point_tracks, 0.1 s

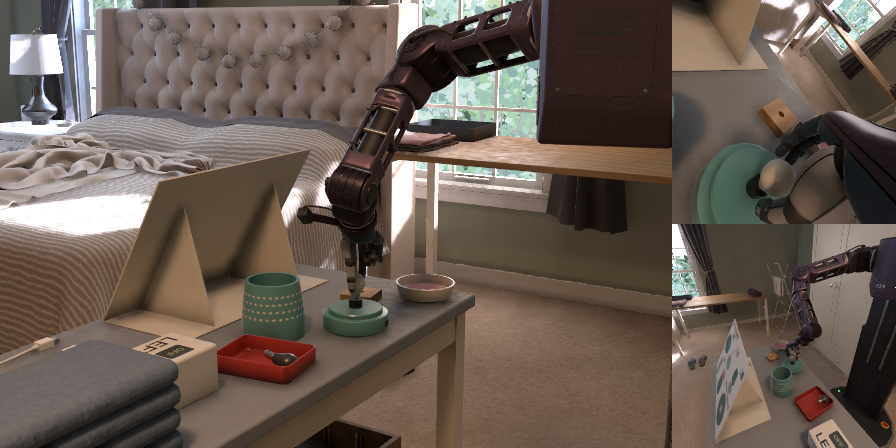R 32 95 1527, 1 97 22, 18 -22 96, 41, tips 13 12 104, 20 66 105, 6 66 105, -8 34 53, -18 33 48. Base. Camera 516, -1 -98 -22
0: (353.4, 209.7, 1.501)
1: (350.9, 284.7, 1.498)
2: (356.7, 274.4, 1.557)
3: (0.013, 0.012, 0.104)
4: (0.020, 0.066, 0.105)
5: (0.006, 0.066, 0.105)
6: (-0.008, 0.034, 0.053)
7: (-0.018, 0.033, 0.048)
base: (0.000, 0.000, 0.000)

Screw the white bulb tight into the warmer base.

0: (353.1, 209.5, 1.501)
1: (359.4, 284.2, 1.498)
2: (348.2, 274.6, 1.556)
5: (0.005, 0.067, 0.105)
6: (-0.008, 0.034, 0.055)
7: (-0.017, 0.033, 0.049)
